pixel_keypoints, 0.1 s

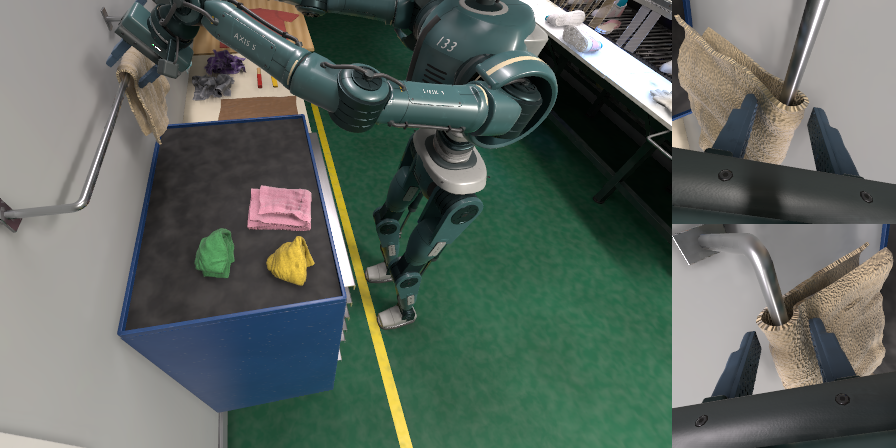R -437 -431 758, -75 62 24, 57 42 71, 46. L -395 -293 646, -82 29 49, -57 -40 -72, 47. Base. Camera 1639, 4 -62 -79

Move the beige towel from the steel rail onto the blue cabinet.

R339151500292195503318227497 L329217500277253503309287497
